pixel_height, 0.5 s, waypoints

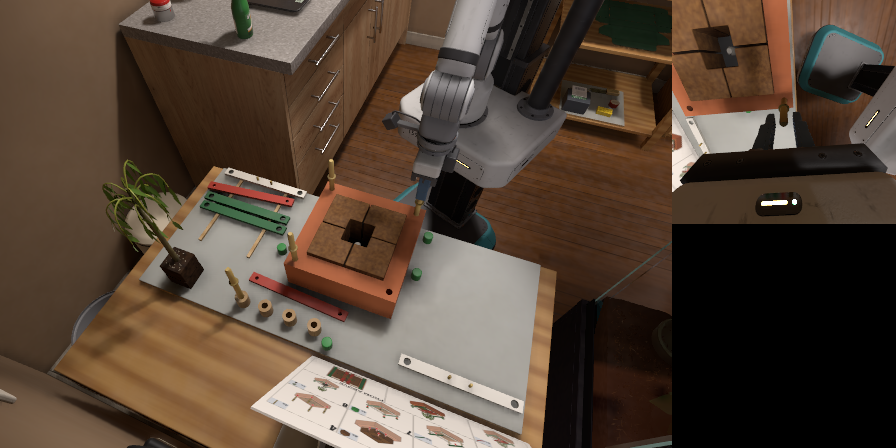R 171 611 516, 1 100 -1, 37 1 93, 25. Camera 797, -1 82 57, 100 1 0

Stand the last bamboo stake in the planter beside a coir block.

R397176253501520500503
